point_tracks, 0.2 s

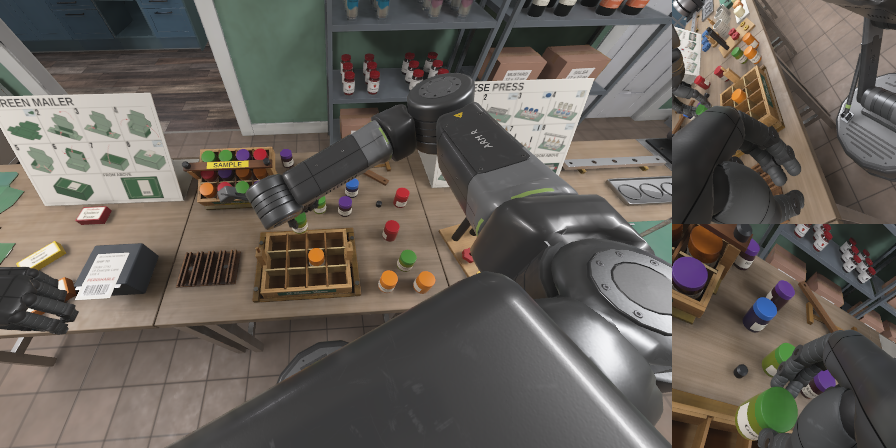R -95 -20 632, 0 53 85, 19 -83 52, 34, tips 15 21 124, 24 70 126, 6 70 126, -10 43 56, -22 42 51. L -440 155 390, 0 56 83, -99 11 -7, 10, tips 15 -34 125, 24 -60 125, 6 -59 125, -10 -40 66, -21 -39 59. Base. Head -27 56. Camera 1459, 0 -56 -83
0: (289.7, 182.9, 0.531)
1: (294.0, 223.8, 0.618)
2: (299.8, 206.3, 0.646)
3: (0.015, 0.021, 0.124)
4: (0.024, 0.070, 0.126)
5: (0.006, 0.070, 0.126)
6: (-0.010, 0.043, 0.056)
7: (-0.022, 0.042, 0.051)
10: (-46.9, 299.7, 0.291)
11: (40.3, 324.7, 0.389)
12: (61.3, 322.0, 0.391)
13: (0.015, -0.034, 0.125)
14: (0.024, -0.060, 0.125)
15: (0.006, -0.059, 0.125)
16: (-0.010, -0.040, 0.066)
17: (-0.021, -0.039, 0.059)
base: (0.000, 0.000, 0.000)
head: (-0.472, 0.977)

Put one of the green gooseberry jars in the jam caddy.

0: (283.1, 191.7, 0.517)
1: (288.8, 229.5, 0.609)
2: (295.6, 216.8, 0.628)
3: (0.017, 0.040, 0.120)
4: (0.023, 0.060, 0.123)
5: (0.006, 0.062, 0.123)
6: (-0.011, 0.043, 0.055)
7: (-0.021, 0.041, 0.052)
10: (-47.2, 300.0, 0.291)
11: (40.2, 324.8, 0.389)
12: (61.1, 322.1, 0.391)
13: (0.015, -0.035, 0.125)
